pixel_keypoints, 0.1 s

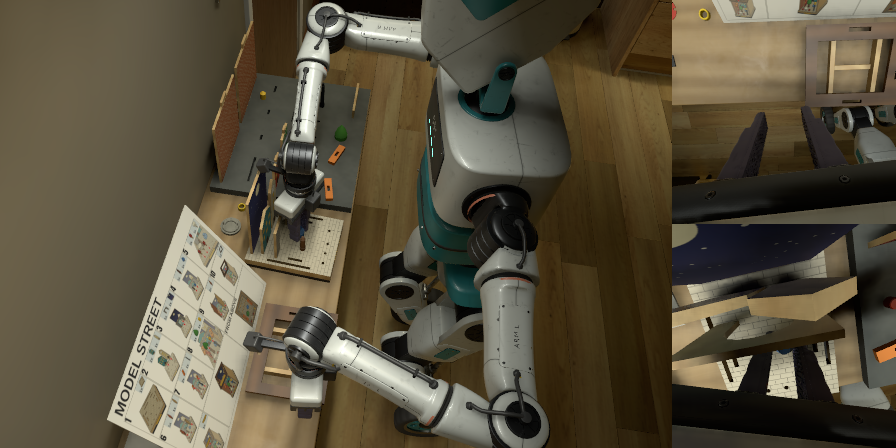R -87 16 1433, -6 57 82, 52 -68 51, 24. L -52 302 1068, -6 57 82, 3 -82 58, 45. Base. Camera 1207, 6 -57 -82

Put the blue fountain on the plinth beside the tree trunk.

R463463501455522498469496503 L471717500 B500500500
